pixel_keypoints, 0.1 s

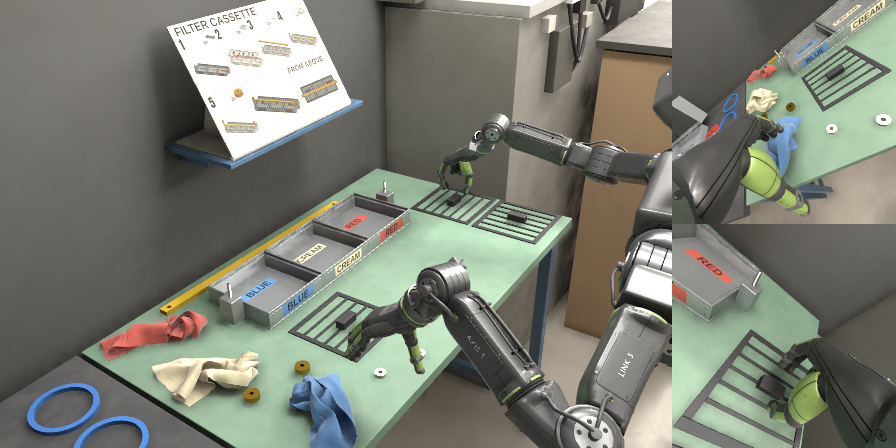R 345 -107 1947, 4 88 48, -79 -26 55, 48, tips 15 15 124, 24 78 125, 7 79 125, -10 40 66, -22 39 60. L 94 237 1194, 5 88 48, 85 21 -48, 96, tips 15 12 123, 21 -106 124, 4 -106 125, -13 -107 122, -28 -104 102. Base. Camera 915, -5 -88 -48

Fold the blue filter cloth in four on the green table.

R621380484632443484607435486t500499500i500501500m500502500r500500499l500500500 L551615500
